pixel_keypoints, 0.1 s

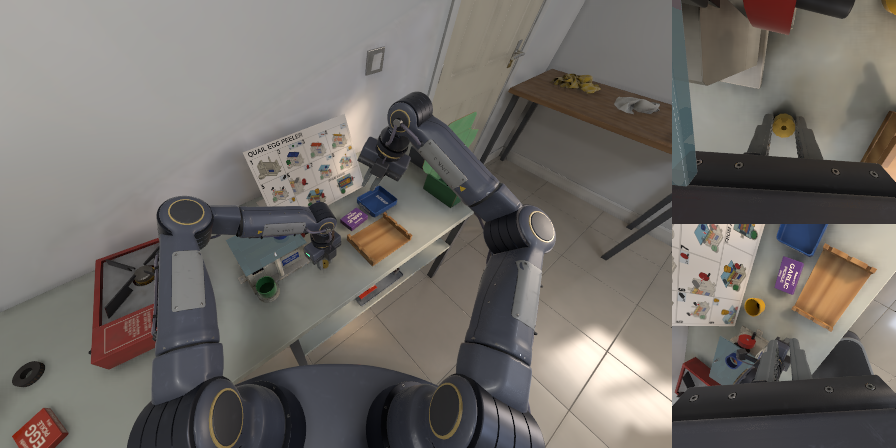R 91 -109 696, -24 48 84, 89 46 0, 13. L -39 129 860, 0 64 77, 74 -52 43, 27. Base. Camera 1558, 0 -64 -77

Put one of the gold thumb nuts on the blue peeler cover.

R551391500 L486519480490549476485555489
